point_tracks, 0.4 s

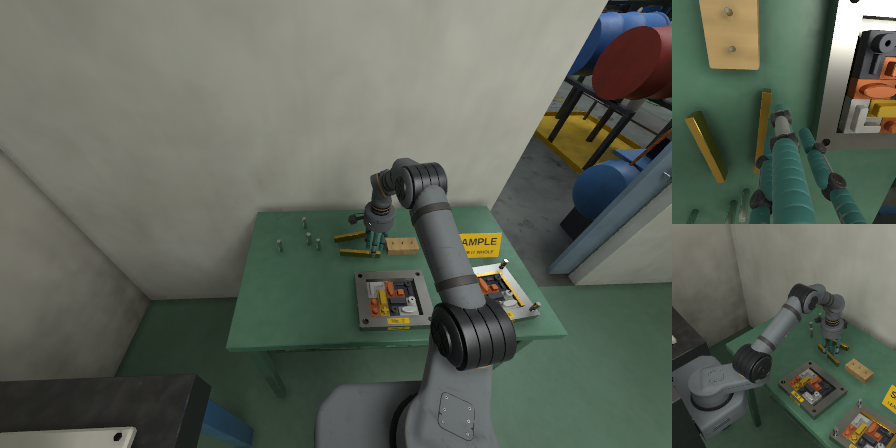R 142 93 1009, 0 71 71, 73 48 -48, 38. Base. Camera 1695, 0 -70 -72
0: (376.6, 225.2, 0.924)
1: (366.9, 243.7, 1.023)
2: (379.4, 252.0, 0.995)
base: (0.000, 0.000, 0.000)

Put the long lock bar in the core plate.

0: (366.5, 223.7, 0.966)
1: (357.6, 241.8, 1.064)
2: (370.5, 248.5, 1.041)
